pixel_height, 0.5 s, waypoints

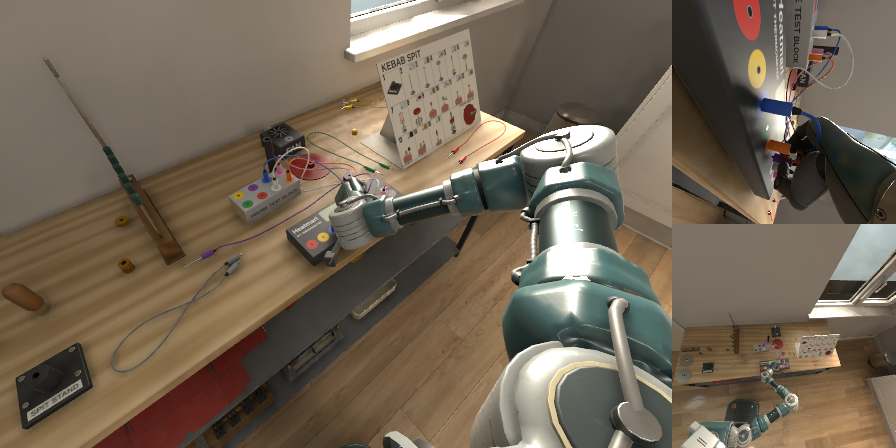R 77 546 539, 62 58 52, -64 0 77, 0, tips 17 36 106, 18 57 109, 6 45 63, -10 43 56, -22 42 51. Base. Camera 599, 0 76 65, 100 0 0

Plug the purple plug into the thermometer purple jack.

R366206043499500501501t504526481i507474478m500500500r500500500l501499501 B500500500
